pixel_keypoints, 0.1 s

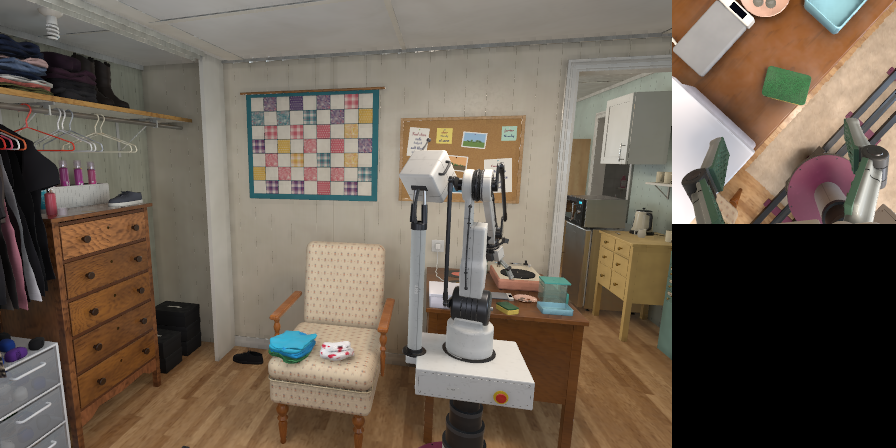R 780 249 1867, 30 90 32, 62 7 -78, 114. Base. Camera 1528, 0 -99 -17

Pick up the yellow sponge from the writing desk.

R654557508650583511672593505
